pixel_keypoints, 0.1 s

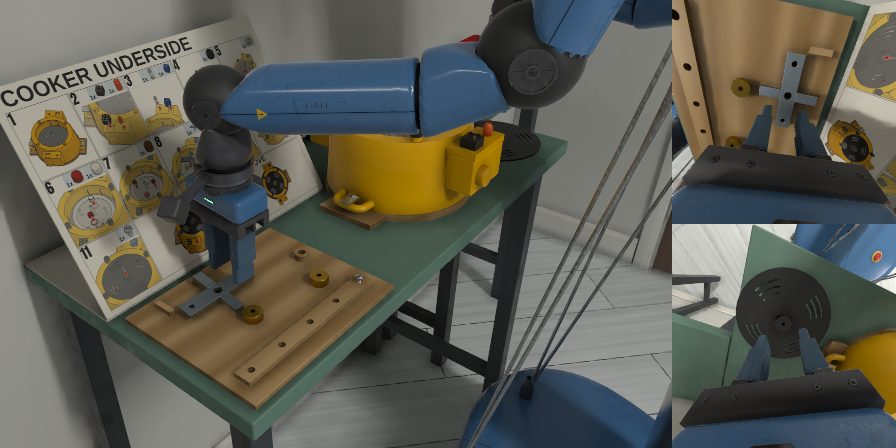R 299 -229 1180, 0 84 54, -12 54 -83, 42. L -133 51 810, -3 82 57, -76 -39 52, 34. Base. Camera 520, 0 -84 -54

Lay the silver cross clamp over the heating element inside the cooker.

R669218500 L395453503381552506410583509 B500500500
